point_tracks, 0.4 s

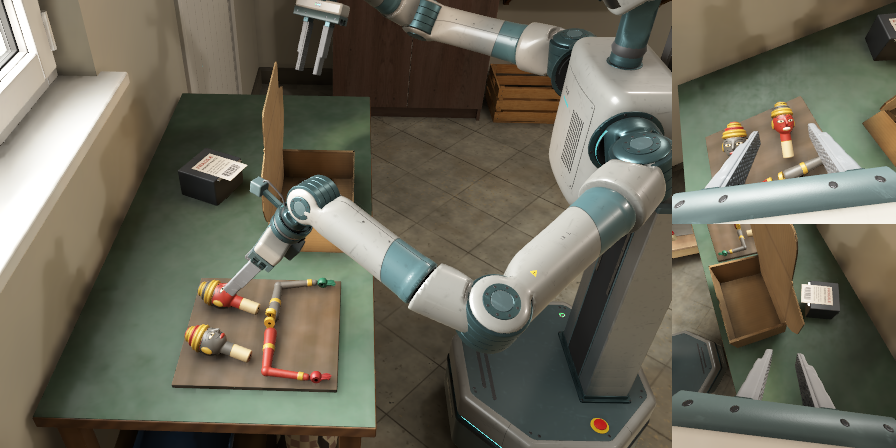R -68 -392 1618, -23 94 25, -86 -32 39, 40. L -179 93 1238, -55 51 66, 33 -59 73, 82. Base. Camera 967, 0 -78 -63
0: (318.8, 18.3, 1.588)
1: (318.1, 69.7, 1.607)
2: (297.9, 64.3, 1.630)
10: (272.1, 240.5, 1.159)
11: (252.8, 254.6, 1.275)
12: (229.8, 289.1, 1.200)
base: (0.000, 0.000, 0.000)

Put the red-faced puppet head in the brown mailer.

0: (319.0, 18.0, 1.588)
1: (318.3, 69.4, 1.606)
2: (298.1, 64.0, 1.630)
10: (265.3, 247.1, 1.175)
11: (246.8, 260.4, 1.291)
12: (223.8, 294.8, 1.216)
